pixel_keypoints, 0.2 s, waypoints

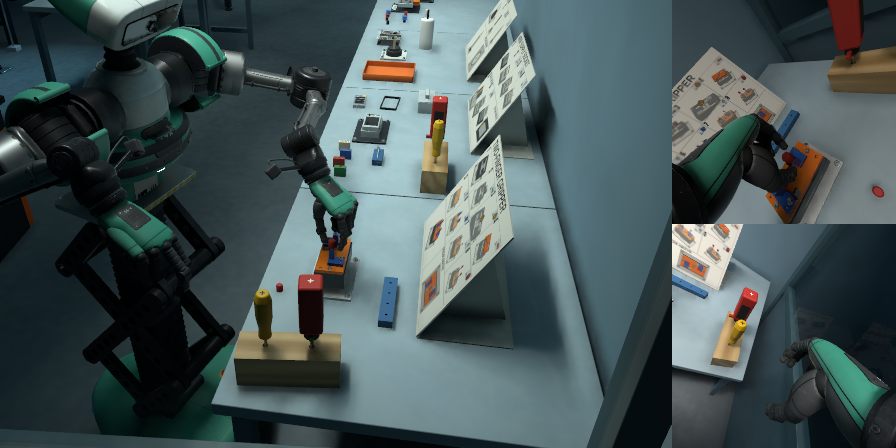R -275 85 970, -1 83 55, 90 24 -35, 65, tips 15 6 124, 23 87 126, 6 87 125, -10 40 66, -21 39 59. L -8 37 1319, -2 85 52, -77 -35 54, 16, tips 15 -25 124, 15 -69 125, 6 -44 71, -10 -40 62, -22 -40 57. Base. Camera 883, 0 -83 -55

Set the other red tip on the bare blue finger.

R312483500t499499500m500501500r500500500l500500500 L497451500490521499501528501t500500500i500500499m500500502r500500502l500500502 B500500500
